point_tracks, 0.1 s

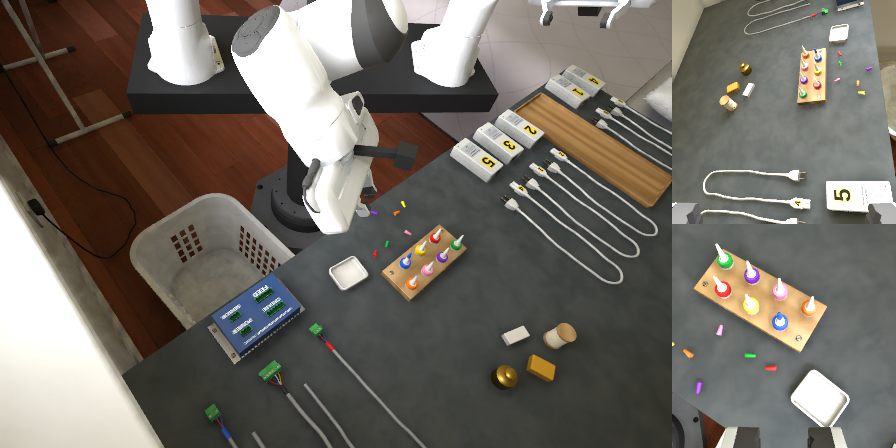R 46 -39 603, 48 62 62, -29 78 -56, 23. L 407 -348 666, -44 90 -2, -73 -35 59, 80. Camera 640, 12 -56 -82
0: (326.1, 138.8, 0.529)
1: (368.1, 187.7, 0.616)
2: (361.2, 208.5, 0.591)
10: (605.6, -45.4, 0.668)
11: (544.5, 16.2, 0.695)
12: (609.0, 18.5, 0.637)

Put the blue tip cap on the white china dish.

0: (353.8, 161.4, 0.555)
1: (389.2, 206.1, 0.641)
2: (383.3, 226.6, 0.617)
10: (605.8, -45.3, 0.668)
11: (544.5, 16.2, 0.695)
12: (609.0, 18.7, 0.637)
